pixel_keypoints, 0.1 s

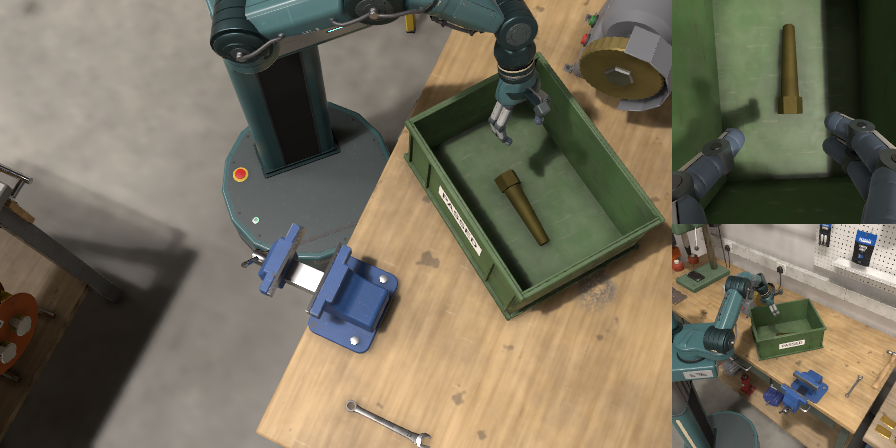R 330 -172 1353, 25 62 74, -88 46 -9, 53, tips 0 -34 122, 10 33 123, -10 33 123. Camera 1468, -7 -33 -94

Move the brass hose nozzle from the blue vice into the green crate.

done
